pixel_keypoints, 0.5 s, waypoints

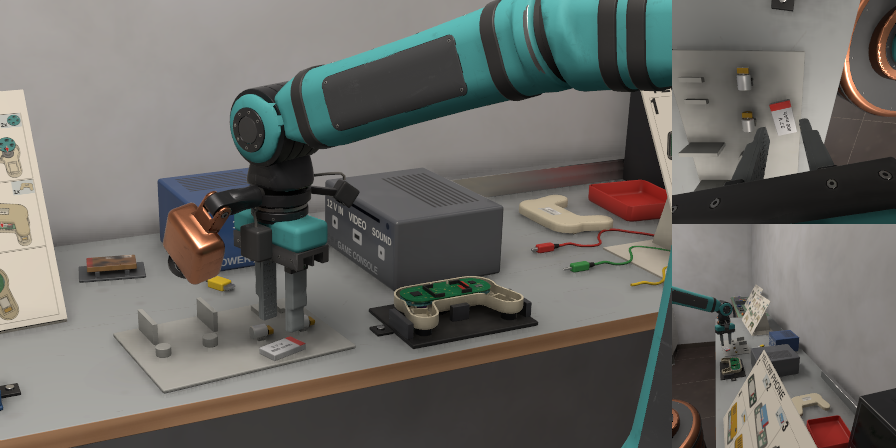R -63 103 1231, 0 95 32, 68 23 -69, 37. Camera 542, 1 -95 -32

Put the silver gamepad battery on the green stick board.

R444523509430658508462680509
